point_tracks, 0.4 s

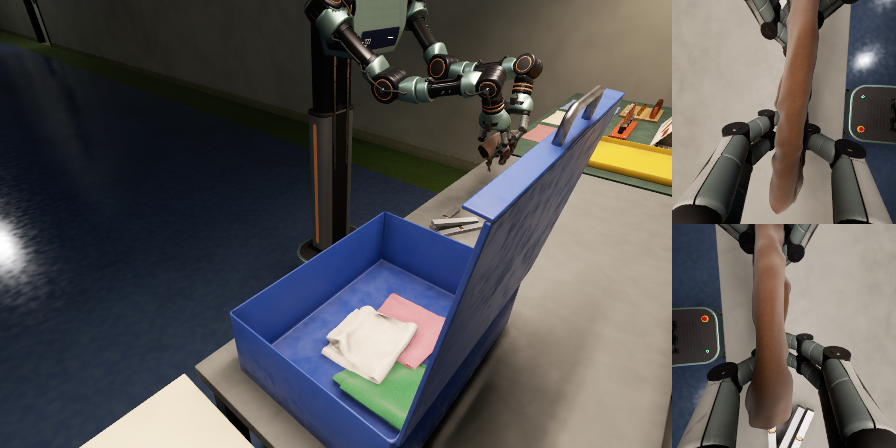R 506 -236 1243, 33 66 67, 73 27 -63, 0, tips 0 -9 143, 12 2 144, -12 2 144. L 576 -278 1309, -18 97 18, -76 -25 60, 0, tips 0 12 142, 12 0 145, -12 1 144. Base. Camera 1458, 0 -84 -54
0: (493.0, 116.3, 1.163)
1: (492.4, 147.8, 1.250)
2: (498.6, 148.8, 1.237)
3: (0.000, -0.009, 0.143)
4: (0.012, 0.002, 0.144)
5: (-0.012, 0.002, 0.144)
10: (517.9, 102.3, 1.288)
11: (505.3, 138.9, 1.315)
12: (511.4, 139.6, 1.303)
13: (0.000, 0.012, 0.142)
14: (0.012, 0.000, 0.145)
15: (-0.012, 0.001, 0.144)
base: (0.000, 0.000, 0.000)

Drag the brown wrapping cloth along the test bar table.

0: (492.9, 116.3, 1.163)
1: (492.3, 147.8, 1.250)
2: (498.5, 148.8, 1.237)
3: (0.000, 0.010, 0.133)
4: (0.012, -0.012, 0.136)
5: (-0.012, -0.013, 0.137)
10: (518.0, 102.0, 1.287)
11: (505.4, 138.6, 1.315)
12: (511.5, 139.3, 1.303)
13: (0.000, -0.006, 0.133)
14: (0.012, 0.017, 0.136)
15: (-0.012, 0.016, 0.136)
base: (-0.005, -0.005, 0.001)
